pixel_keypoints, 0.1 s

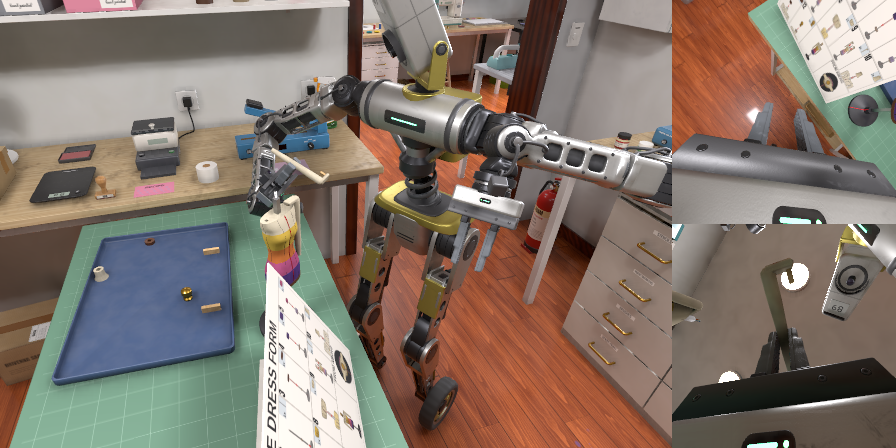R -105 -142 1037, 50 -44 -75, 44 -61 65, 14. L 229 63 740, -27 95 14, -85 -30 44, 31. Base. Camera 751, 0 -83 -56

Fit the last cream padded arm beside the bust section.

R443454498454418496459408491 L634443502599534501627548504 B500500500
